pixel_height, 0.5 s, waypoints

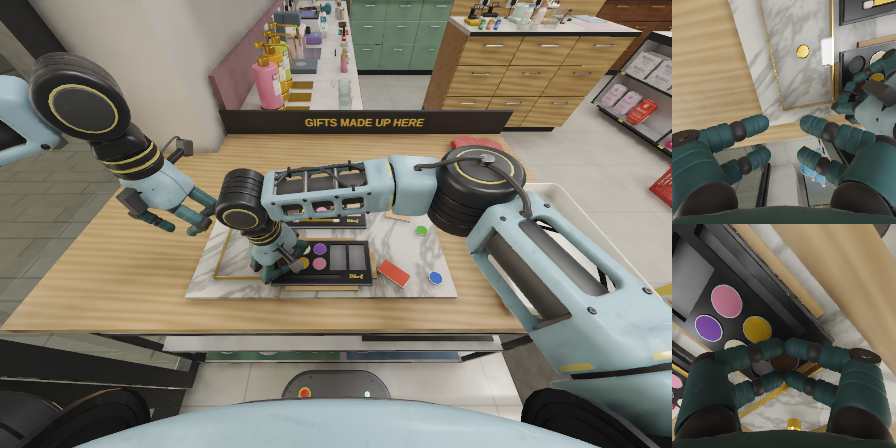R -112 451 238, 8 99 7, -70 11 -71, 0, tips 19 -7 110, 19 8 110, -19 8 110, -19 -8 110. L -260 324 245, 0 100 0, 98 0 -20, 26, tips 19 21 109, 19 -21 109, -19 -21 109, -19 21 109. Base. Head 0 52. Camera 481, 0 79 61, 100 0 0

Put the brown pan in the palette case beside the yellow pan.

R286263022498500502500t500503498i500498498m500496497r500503498 L191226157500500500499t500500500i500500500m500500500r500500500
